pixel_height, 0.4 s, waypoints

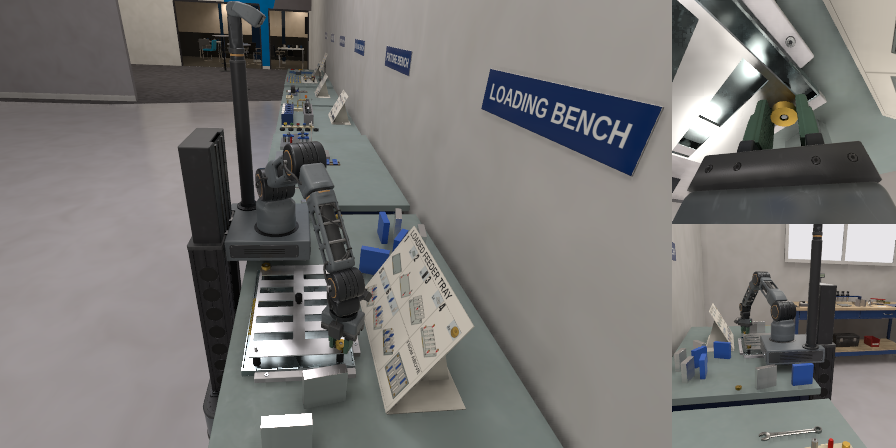R 45 713 684, 0 100 0, 89 0 -46, 29. Base. Camera 779, 2 47 88, 100 -4 0

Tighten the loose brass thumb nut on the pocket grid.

R341342065500607500471 B500500500
